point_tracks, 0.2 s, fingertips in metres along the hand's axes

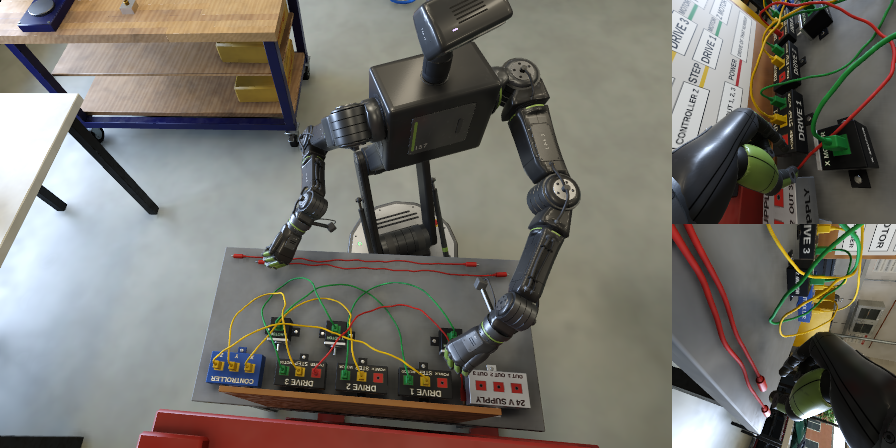R -199 100 1205, -71 27 64, -7 89 -45, 11, tips 15 28 124, 15 65 126, 6 43 74, -10 40 66, -22 39 59. L 306 336 996, 16 66 73, 94 -33 9, 10, tips 15 -29 124, 15 -65 126, 6 -44 74, -10 -40 66, -21 -39 59. Base. Camera 1137, -8 -47 -88
0: (294.3, 247.1, 1.128)
1: (268.9, 251.7, 1.213)
2: (267.3, 261.4, 1.198)
3 thumb: (0.015, 0.028, 0.124)
4 index: (0.015, 0.065, 0.126)
5 middle: (0.006, 0.043, 0.074)
6 ring: (-0.010, 0.040, 0.066)
7 little: (-0.022, 0.039, 0.059)
10: (463.1, 337.5, 0.908)
11: (465.2, 357.3, 0.997)
12: (453.9, 361.7, 0.994)
13 thumb: (0.015, -0.029, 0.124)
14 index: (0.015, -0.065, 0.126)
15 middle: (0.006, -0.044, 0.074)
16 ring: (-0.010, -0.040, 0.066)
17 little: (-0.021, -0.039, 0.059)
base: (0.000, 0.000, 0.000)

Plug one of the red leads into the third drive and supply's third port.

0: (294.3, 247.2, 1.128)
1: (268.9, 251.8, 1.213)
2: (267.3, 261.5, 1.198)
4 index: (0.014, 0.065, 0.126)
5 middle: (0.006, 0.044, 0.075)
6 ring: (-0.010, 0.040, 0.065)
7 little: (-0.021, 0.039, 0.060)
10: (461.7, 339.2, 0.925)
11: (463.9, 358.5, 1.014)
12: (452.7, 362.9, 1.011)
13 thumb: (0.015, -0.029, 0.125)
14 index: (0.016, -0.065, 0.126)
